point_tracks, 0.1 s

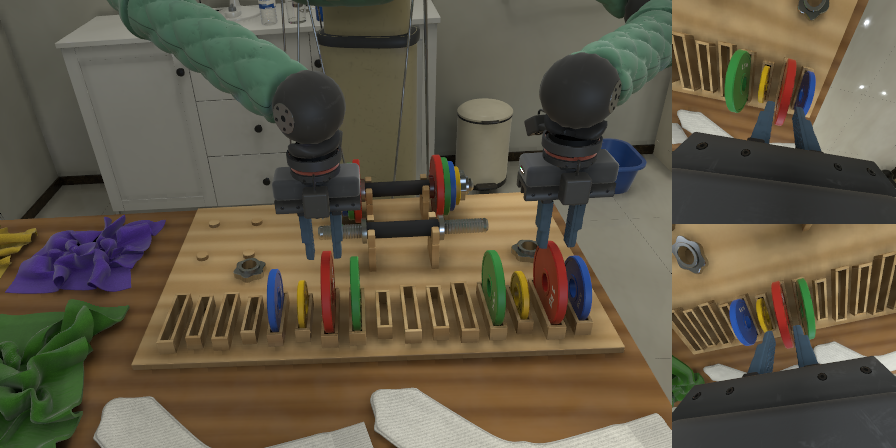R -17 34 811, 7 84 54, 100 -5 -6, 26. L 303 18 796, 7 84 54, 100 -5 -6, 26. Camera 613, -7 -84 -54
0: (314.8, 171.5, 0.747)
1: (306.3, 248.4, 0.813)
2: (339.3, 246.8, 0.810)
10: (567.7, 157.4, 0.732)
11: (572.5, 235.3, 0.795)
12: (538.1, 237.0, 0.797)

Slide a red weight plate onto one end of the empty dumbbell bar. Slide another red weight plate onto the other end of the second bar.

0: (317.0, 186.4, 0.759)
1: (308.4, 261.0, 0.825)
2: (341.0, 259.4, 0.822)
10: (566.0, 173.1, 0.743)
11: (570.8, 248.8, 0.806)
12: (536.8, 250.3, 0.809)
